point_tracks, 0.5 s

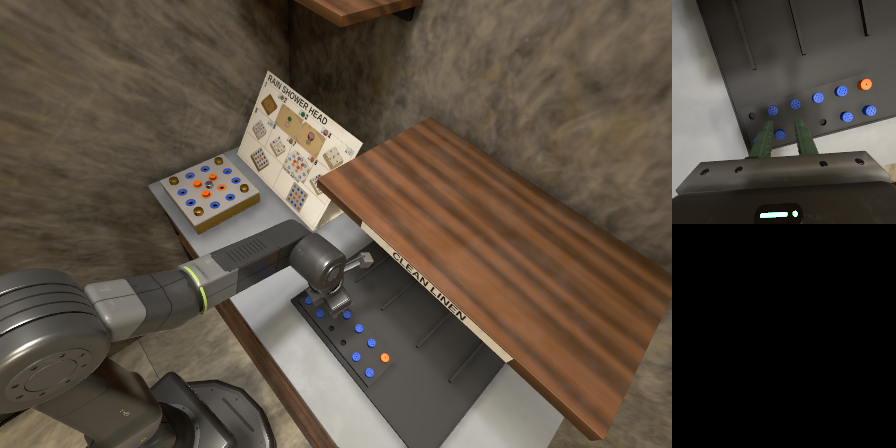R -3 180 762, 12 51 85, 50 71 -49, 30. Base. Camera 803, 10 -60 -79
0: (326.5, 282.1, 0.659)
1: (328.5, 291.7, 0.774)
2: (339.0, 309.4, 0.749)
base: (0.000, 0.000, 0.000)

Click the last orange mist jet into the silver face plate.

0: (378.0, 331.3, 0.618)
1: (375.1, 332.5, 0.734)
2: (386.7, 353.3, 0.708)
